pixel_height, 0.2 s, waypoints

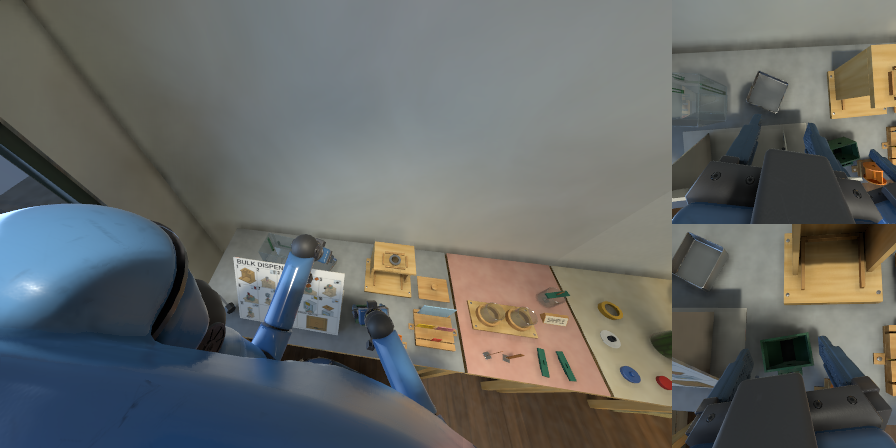R 124 891 269, -2 87 50, 100 0 3, 94. L -52 751 422, 16 91 39, 92 0 -39, 62. Base. Camera 1003, 0 79 61, 100 0 0

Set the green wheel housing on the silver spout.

R366309089500500499500 L322255253 B500500500
